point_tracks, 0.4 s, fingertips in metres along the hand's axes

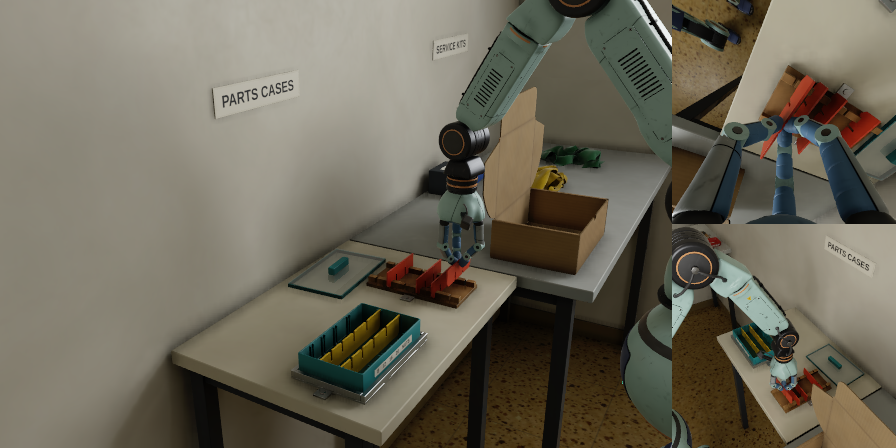R 249 72 1321, 2 93 36, -84 -18 52, 0, tips 0 -9 146, 5 4 146, -5 4 146. Base. Camera 626, -3 -93 -35
0: (459.9, 202.9, 1.278)
1: (461.7, 259.4, 1.316)
2: (452.6, 257.3, 1.326)
3 thumb: (0.000, -0.009, 0.146)
4 index: (0.005, 0.004, 0.146)
5 middle: (-0.005, 0.004, 0.146)
base: (0.000, 0.000, 0.000)

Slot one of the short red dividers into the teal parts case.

0: (456.3, 188.2, 1.210)
1: (454.9, 246.7, 1.261)
2: (429.5, 240.3, 1.270)
3 thumb: (0.000, 0.016, 0.130)
4 index: (-0.024, -0.014, 0.119)
5 middle: (0.023, -0.014, 0.119)
